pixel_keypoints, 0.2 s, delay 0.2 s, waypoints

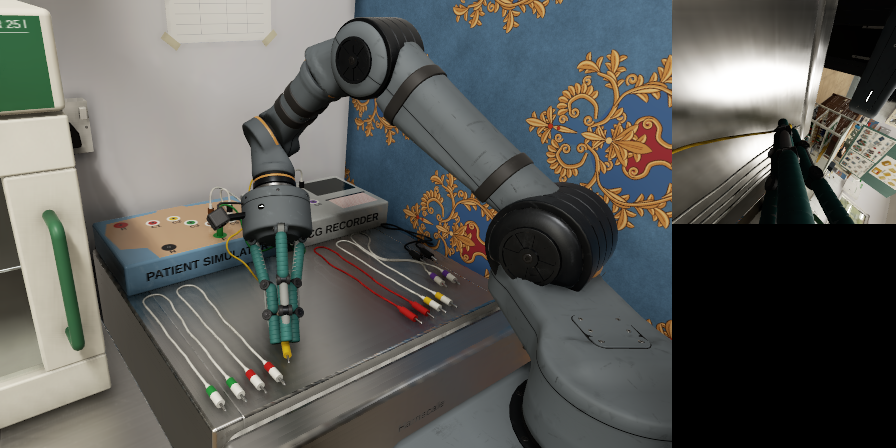R -69 148 700, 10 95 -31, 94 -19 -28, 13. Camera 451, 5 -91 -41

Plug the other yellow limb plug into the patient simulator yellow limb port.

R438452491434580521448579529
